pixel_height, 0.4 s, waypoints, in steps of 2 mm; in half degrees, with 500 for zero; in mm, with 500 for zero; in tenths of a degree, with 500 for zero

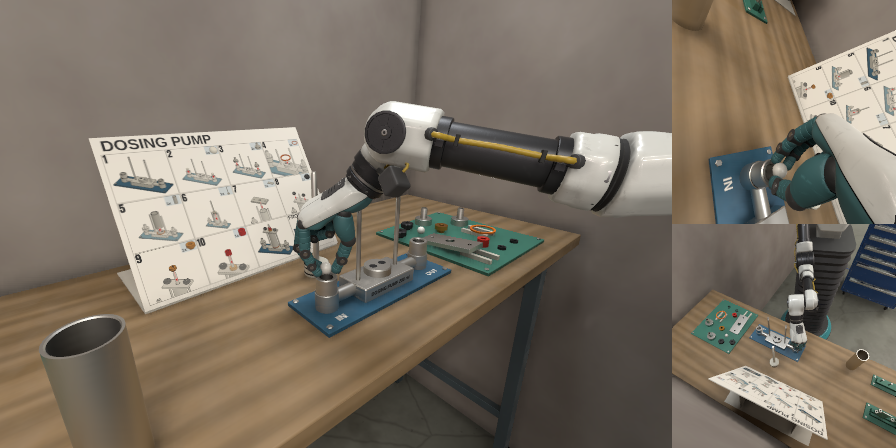R -17 230 472, 1 99 15, -100 0 7, 12, tips 15 32 124, 24 59 126, 6 60 125, -10 42 58, -21 41 52. Base. Camera 1133, 0 33 95, 100 1 0

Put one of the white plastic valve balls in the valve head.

R325266450500500500488t500502499i499499499m500497499r500500500l500500500 B500500500
